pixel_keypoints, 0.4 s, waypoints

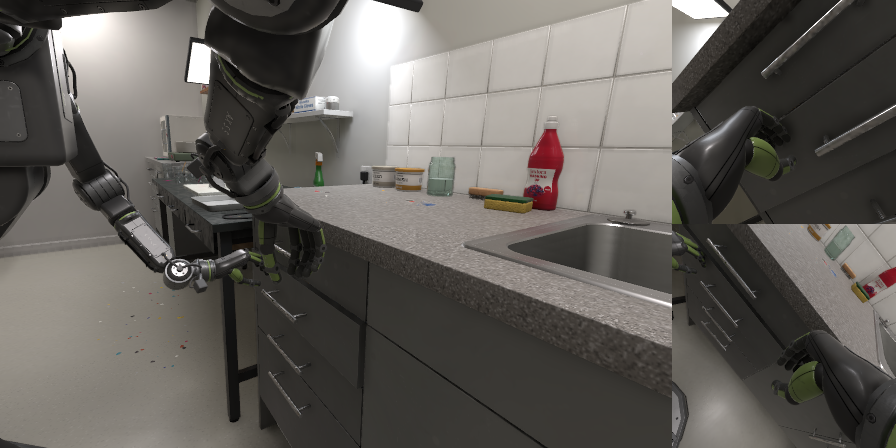R -82 77 549, -1 97 23, 59 -18 79, 24, tips 15 27 124, 21 66 125, 4 66 125, -12 67 121, -28 68 109. L -218 154 983, 62 55 56, -55 81 -18, 23, tips 15 -28 124, 21 -65 125, 3 -68 126, -12 -66 122, -27 -68 109. Base. Camera 1052, 2 -97 -22

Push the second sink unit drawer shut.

R448460500440574504457564497t500500500i500501500m500500500r500500500l500500500 L398545510426583510434568508t500501500i500500501m501502499l500500500 B500500500
